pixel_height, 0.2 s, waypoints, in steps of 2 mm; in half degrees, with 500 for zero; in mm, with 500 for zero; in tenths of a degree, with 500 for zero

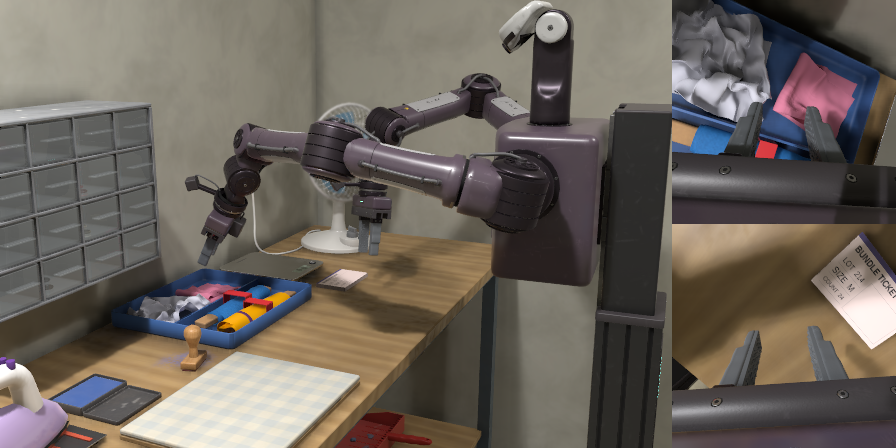R 70 480 1705, -7 98 -16, -41 12 90, 43. L -279 460 1600, -42 87 27, 19 -20 96, 39. Base. Camera 1405, 0 24 97, 100 1 0

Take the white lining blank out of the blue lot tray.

R367248462 L212253473514469491500 B501500500
